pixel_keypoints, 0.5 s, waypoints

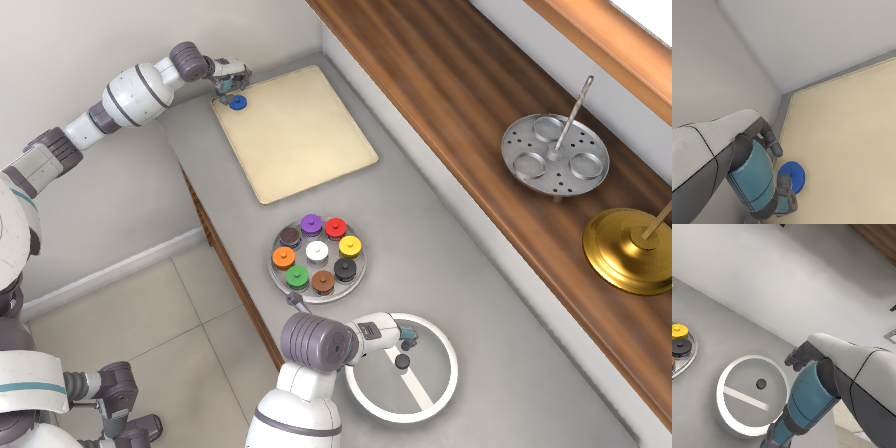R 66 248 1127, 0 54 84, 92 -34 21, 119, tips 21 -14 152, 30 130 154, 6 130 155. L -310 -405 1812, 4 50 86, -56 73 -40, 18, tips 24 -31 133, 25 -85 135, 9 -54 93. Base. Camera 1353, 0 -54 -84

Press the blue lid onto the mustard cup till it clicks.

R535652500 L393269511398315511404303511i500500500m500500500 B500500500
